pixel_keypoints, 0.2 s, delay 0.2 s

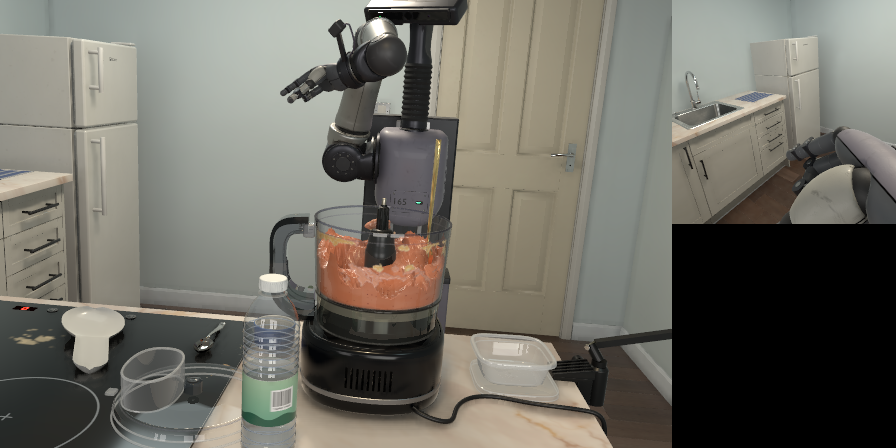R -88 -239 1186, -85 53 -1, -21 -31 93, 61, tips 13 -11 103, 13 89 104, 5 37 67, -9 34 60. Camera 408, 5 -98 -21

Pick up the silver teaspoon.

R502267497452323500445315487t500511498i500489497m500500496r500500496
